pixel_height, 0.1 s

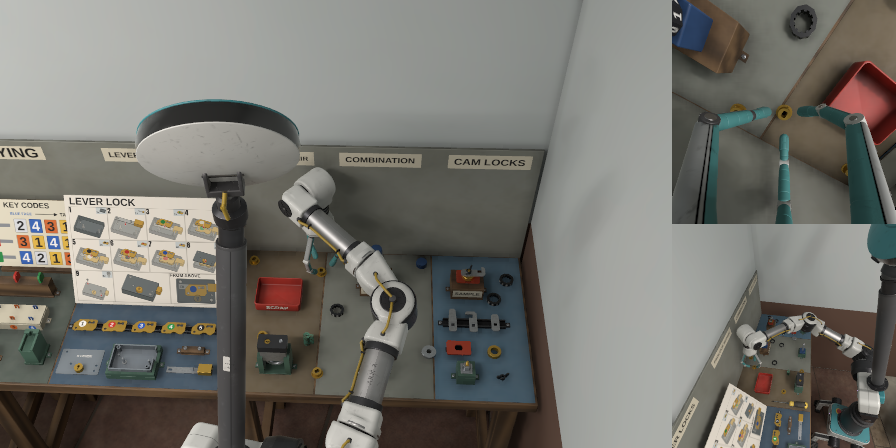R -92 1625 1316, 0 100 0, -100 0 1, 45, tips 0 -28 200, 25 15 200, -25 15 200. Base. Camera 1668, -2 74 67, 100 3 0

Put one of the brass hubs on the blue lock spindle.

R320263039500500500494t500500499i499500500m501500500 B500500500
